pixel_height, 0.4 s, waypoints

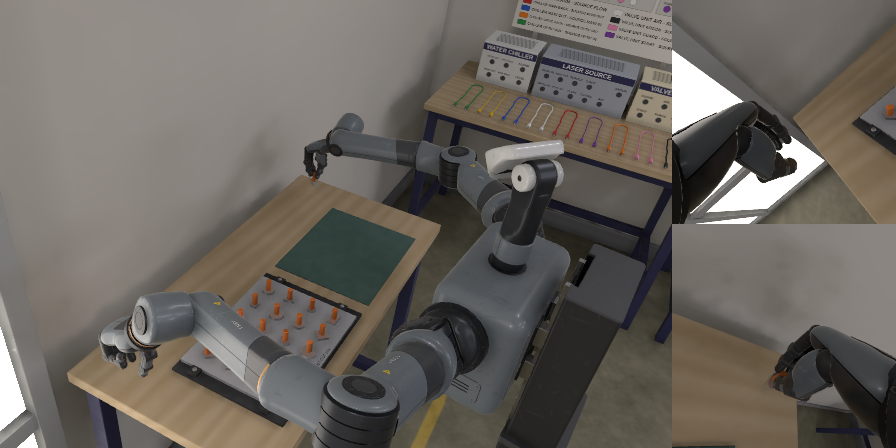R 32 959 1607, 0 100 1, -70 0 72, 4, tips 17 36 123, 24 56 125, 6 57 125, -13 40 61. L -271 856 724, 0 100 0, 83 0 -56, 23, tips 17 -27 124, 25 -66 125, 6 -66 124, -13 -40 66. Base. Camera 1043, 6 58 81, 99 -10 0

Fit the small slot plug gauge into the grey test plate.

R308179110500498500496t501510498i500496498m500494497r500501496 L134363187500501500500t500500500i500500501m500500501r500500500 B500500500
